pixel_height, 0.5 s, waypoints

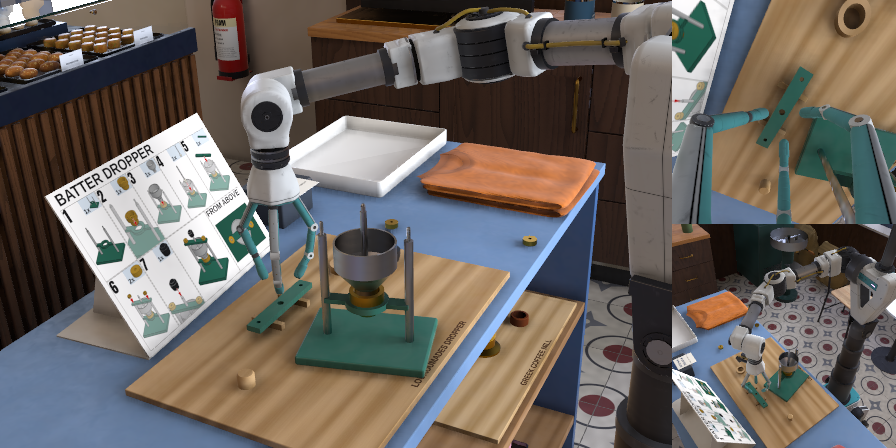R -124 681 1221, 0 100 0, 87 0 -49, 51, tips 0 -32 199, 28 16 199, -28 16 199. Base. Camera 765, -2 43 90, 100 5 0

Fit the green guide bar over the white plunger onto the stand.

R282302035500500500501t500501500i500500500m500500500 B500500500
